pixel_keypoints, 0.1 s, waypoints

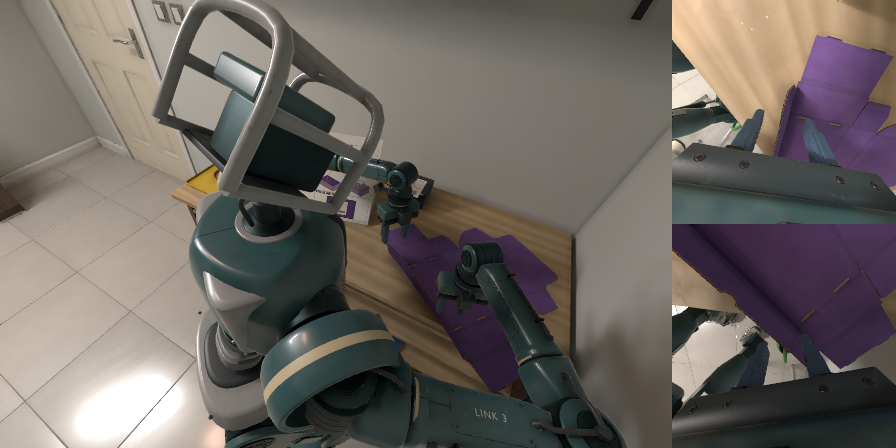R 286 211 749, -2 69 72, 99 13 -9, 44. L 176 37 908, 2 77 63, 92 -26 29, 55. Base. Camera 776, 3 -71 -71

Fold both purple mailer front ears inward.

R632587486601619496630636476 L561469500567512500546522500 B500500500
